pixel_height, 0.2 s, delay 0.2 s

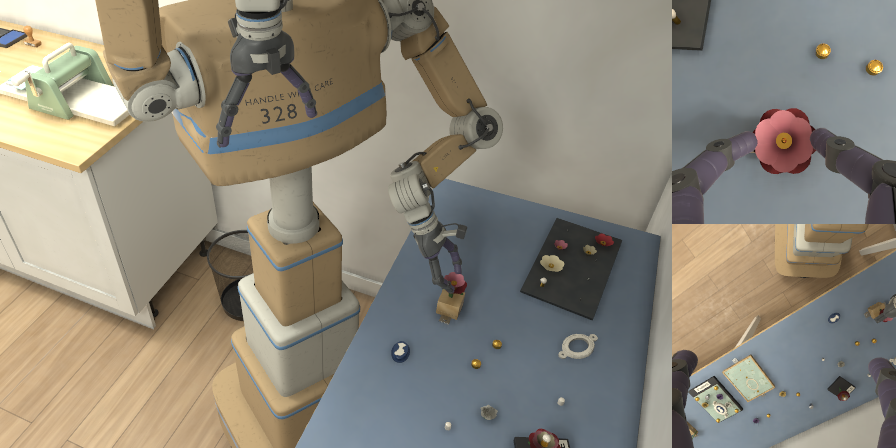R -102 540 809, 0 100 0, 85 0 52, 126, tips 0 -74 146, 0 74 147. L 257 1046 957, 47 86 -21, -41 0 -91, 39, tips 0 28 146, 0 -28 146. Base. Camera 1148, 0 68 73, 100 0 0

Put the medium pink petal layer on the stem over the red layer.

R268122608500500500500 L452277101500500500508t500504500i500496500 B500500500
